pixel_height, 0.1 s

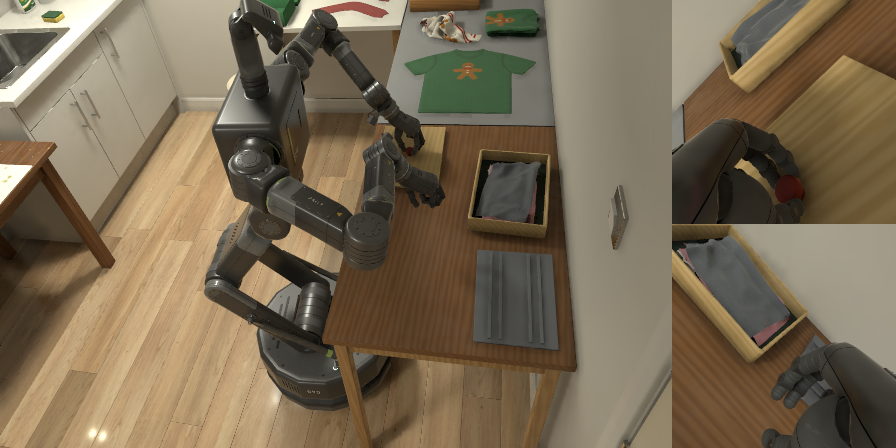R 97 1078 1090, 0 100 0, 100 0 0, 27, tips 15 26 124, 24 67 125, 6 68 125, -10 40 66, -21 39 60. L 84 1195 1467, 0 100 0, -93 0 36, 17, tips 15 -32 124, 26 -63 125, 4 -64 124, -10 -40 60, -21 -40 54. Base. Camera 1232, -10 72 69, 99 14 0

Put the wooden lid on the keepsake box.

R423202153500500500501t500500500i500501500r500500500l500500500 L408148038500500500486t505464482i495519493m501518492r500499497l500500498 B500500500
